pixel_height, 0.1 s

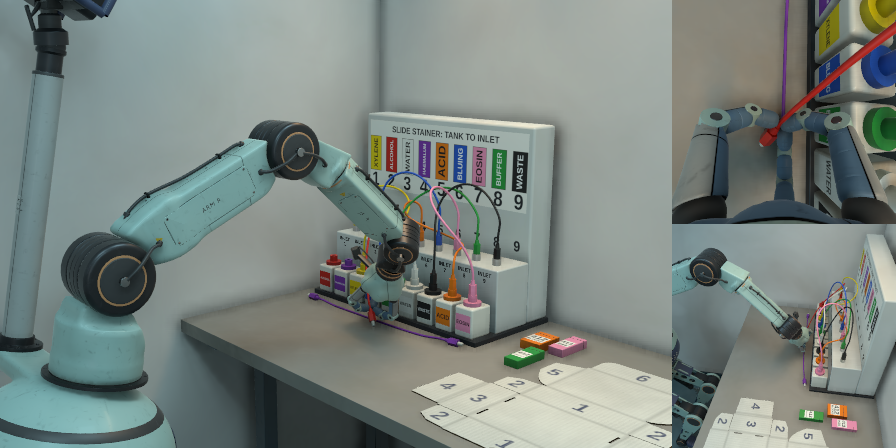R 76 582 1806, -22 77 60, 95 2 31, 4, tips 0 -15 132, 3 2 132, -9 6 131. Base. Camera 610, 0 21 98, 100 0 0

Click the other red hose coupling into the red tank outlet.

R370308028500500500496t500504498i496497497m502498499 B500500500
